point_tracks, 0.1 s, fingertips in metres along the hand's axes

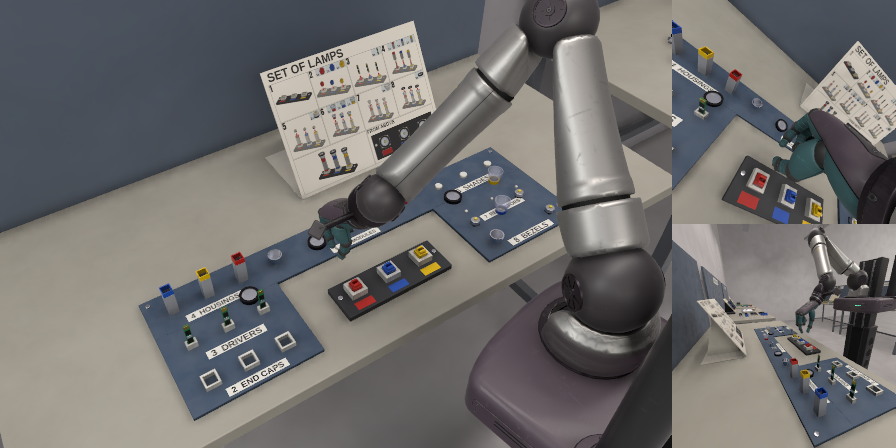R 2 45 1162, 2 71 71, -53 -59 61, 8, tips 15 31 124, 16 63 125, 6 43 74, -10 40 66, -22 39 60. Camera 962, -3 -71 -70
0: (334.2, 200.2, 1.077)
1: (339.7, 251.2, 1.153)
2: (332.0, 242.2, 1.170)
3 thumb: (0.015, 0.031, 0.124)
4 index: (0.016, 0.063, 0.125)
5 middle: (0.006, 0.043, 0.074)
6 ring: (-0.010, 0.040, 0.066)
7 little: (-0.022, 0.039, 0.060)

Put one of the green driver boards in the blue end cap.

0: (294.2, 213.8, 1.061)
1: (302.6, 265.0, 1.137)
2: (295.1, 255.7, 1.154)
4 index: (0.015, 0.063, 0.126)
5 middle: (0.006, 0.043, 0.075)
7 little: (-0.021, 0.039, 0.060)
